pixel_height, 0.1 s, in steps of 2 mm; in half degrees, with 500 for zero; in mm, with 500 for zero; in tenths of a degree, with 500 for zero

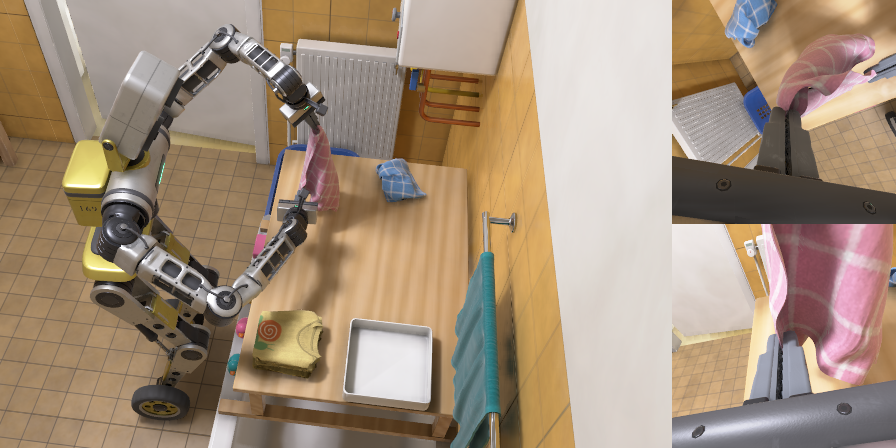R -42 1511 1314, 7 33 94, 100 0 -8, 2. L -9 1285 1378, 33 91 25, -72 41 -55, 2. Base. Camera 2484, 3 78 62, 100 -4 0

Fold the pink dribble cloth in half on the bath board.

R302198490489501500499 L314124597498507502499 B500500500
